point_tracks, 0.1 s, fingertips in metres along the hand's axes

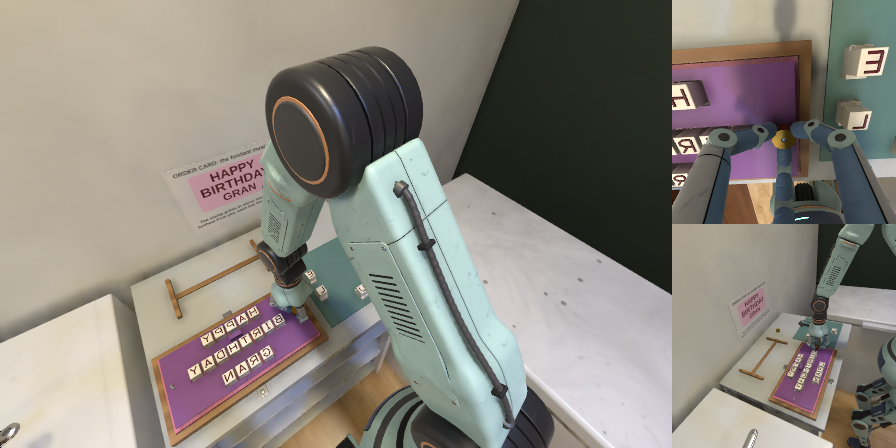R -104 220 723, 0 68 73, 100 -1 1, 20, tips 0 -18 145, 16 8 145, -16 9 145. Base. Camera 1544, 0 -68 -73
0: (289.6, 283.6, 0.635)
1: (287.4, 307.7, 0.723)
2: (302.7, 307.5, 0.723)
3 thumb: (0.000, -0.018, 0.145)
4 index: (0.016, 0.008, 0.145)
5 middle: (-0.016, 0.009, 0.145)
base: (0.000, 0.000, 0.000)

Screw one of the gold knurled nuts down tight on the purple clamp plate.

0: (289.3, 283.8, 0.633)
1: (290.6, 305.7, 0.726)
2: (299.4, 310.0, 0.717)
3 thumb: (0.000, -0.019, 0.145)
4 index: (0.017, 0.008, 0.145)
5 middle: (-0.017, 0.009, 0.145)
